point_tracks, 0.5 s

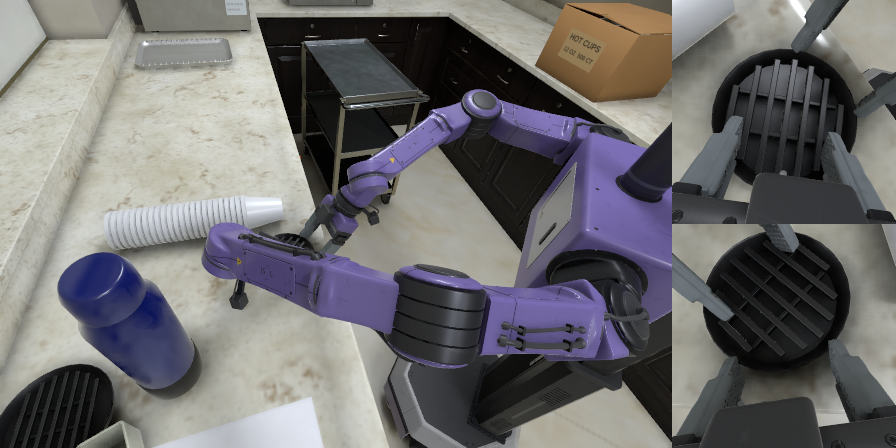R -54 52 777, -58 70 41, -41 -69 59, 77. L -128 80 731, 21 18 96, 88 38 -27, 72. Camera 636, 7 -67 -74
0: (341.9, 208.7, 0.728)
1: (320.0, 260.5, 0.748)
2: (304.8, 230.6, 0.806)
10: (253.7, 254.1, 0.616)
11: (295.4, 267.4, 0.719)
12: (261.0, 250.5, 0.744)

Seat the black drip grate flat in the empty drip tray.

0: (341.0, 210.0, 0.730)
1: (319.4, 261.6, 0.751)
2: (304.4, 231.7, 0.809)
10: (253.3, 255.2, 0.619)
11: (292.9, 267.3, 0.723)
12: (262.4, 252.2, 0.745)
